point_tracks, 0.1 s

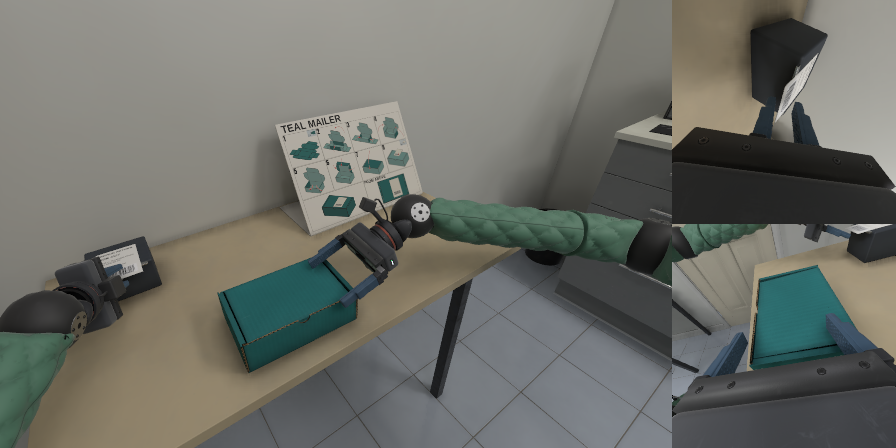R -11 104 624, -79 57 -20, -52 -47 71, 110. L -421 103 639, -18 -14 97, -25 -95 -18, 24. Base. Camera 504, -2 -84 -54
0: (378.1, 241.0, 0.648)
1: (348.0, 300.5, 0.578)
2: (312.8, 259.3, 0.670)
10: (81.3, 299.0, 0.523)
11: (112.4, 265.8, 0.635)
12: (121.0, 286.8, 0.644)
base: (0.000, 0.000, 0.000)

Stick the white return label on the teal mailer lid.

0: (377.3, 242.3, 0.650)
1: (347.9, 301.8, 0.579)
2: (312.9, 261.9, 0.674)
10: (83.8, 297.5, 0.529)
11: (114.0, 264.9, 0.641)
12: (122.5, 285.8, 0.649)
